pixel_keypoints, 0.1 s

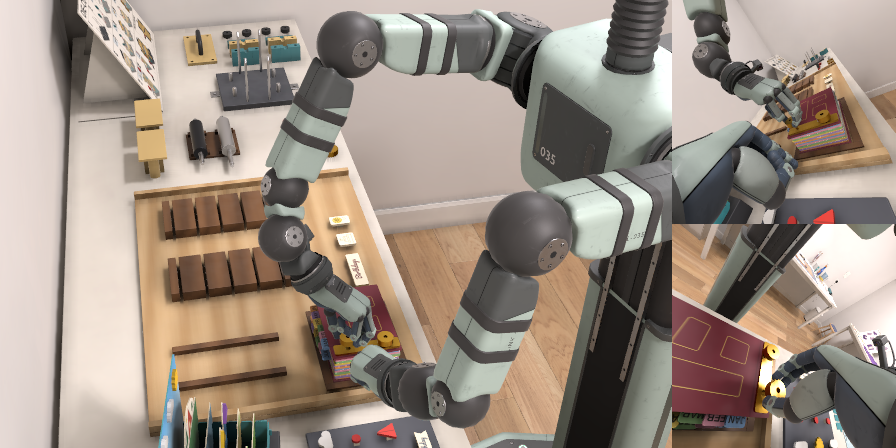R 19 171 1413, 0 80 60, 95 19 -24, 19, tips 12 23 105, 20 54 105, 5 55 106, -8 35 51. L 63 229 1334, 4 51 86, 68 62 -40, 0, tips 18 -37 68, 15 -39 104, 5 -36 63, -8 -34 56. Base. Camera 1087, 1 -80 -60

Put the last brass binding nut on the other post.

R512575500504662499518667502t500505499i500499500m500495498r500500499 L544684502548737503538724502t501500500i500499500m500500500r500500499
